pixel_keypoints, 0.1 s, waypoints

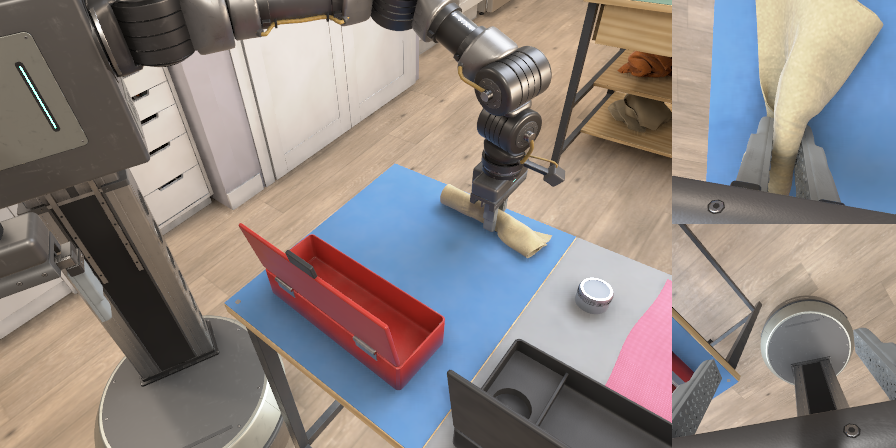R -297 107 476, 11 73 67, -91 35 -24, 110. L 295 -7 888, 12 71 69, -69 56 -46, 18. Base. Camera 1444, -11 -73 -67

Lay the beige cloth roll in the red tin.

R135536498269622498138699499 L662418491650502492659490488 B500500500
